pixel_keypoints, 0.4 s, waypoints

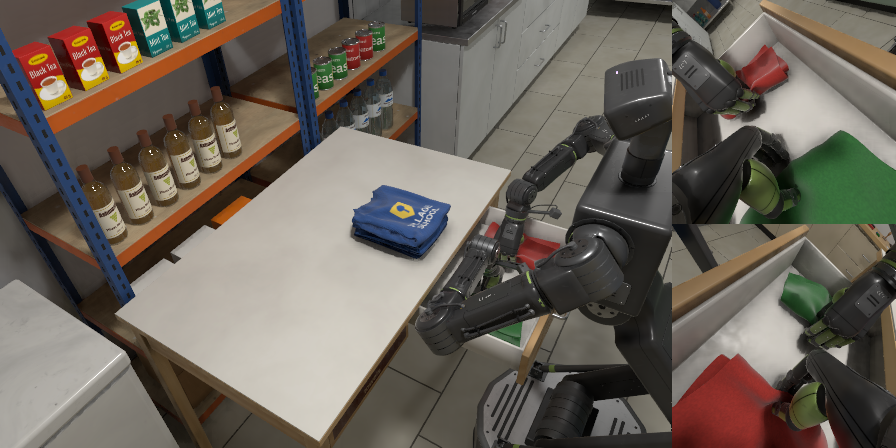R 533 106 1583, 25 57 78, -52 76 -39, 4, tips 14 31 125, 22 50 125, 4 49 127, -13 48 122, -27 49 109. L 430 208 1481, -8 89 45, -57 33 -76, 44, tips 15 -17 124, 21 -74 125, 4 -77 125, -13 -77 122, -28 -78 110. Base. Camera 1872, -10 -76 -64

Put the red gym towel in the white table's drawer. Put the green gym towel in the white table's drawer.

R674518500675548499673554501t506539482i496479490m502488494r500499500l500500500 L659555498645617498655598504t500508499i500493499m500498499r501498499l501498500 B500500500
